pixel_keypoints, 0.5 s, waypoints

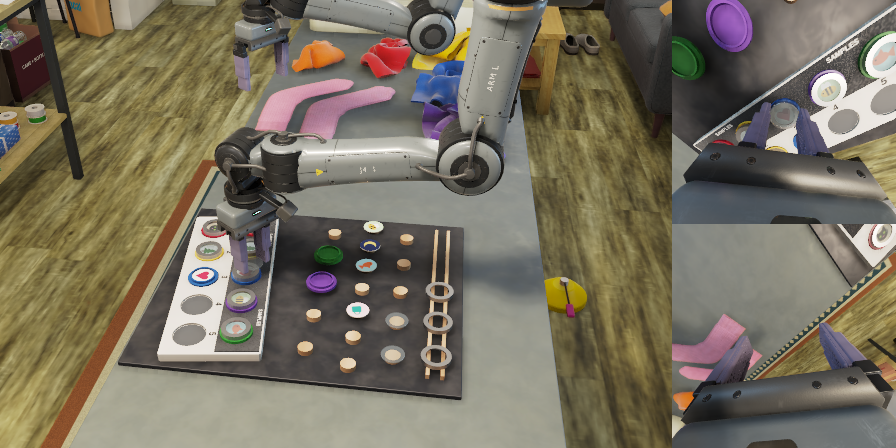R -152 -308 1580, 1 83 56, -69 41 -60, 94. L -148 61 1328, 1 83 55, -71 40 -58, 37. Base. Camera 859, -1 -83 -56

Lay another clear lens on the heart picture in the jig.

R423195500447267500406291500 L360474514356568515379549512 B500500500
